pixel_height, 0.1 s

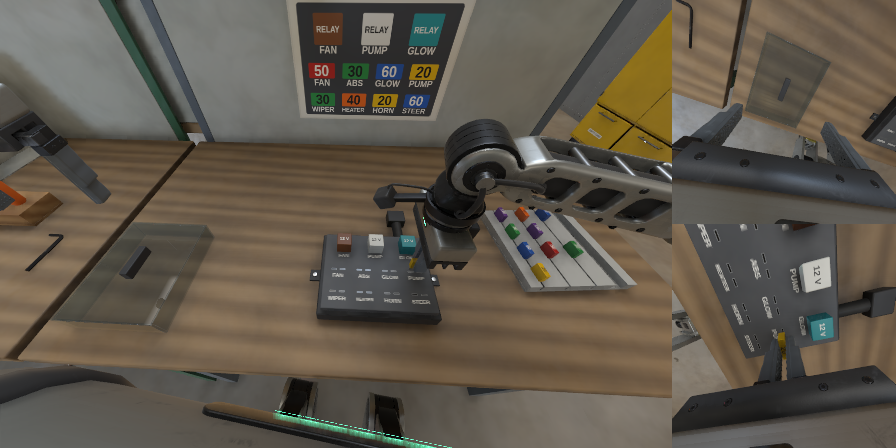R 147 342 203, 0 100 0, 5 0 100, 8. L -370 195 214, 0 100 0, 99 0 10, 110. Base. Head 9 50. Camera 419, 0 76 65, 100 0 0

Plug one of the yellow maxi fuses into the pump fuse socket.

R419261075500500500492 L046194223 B500500500 E500500
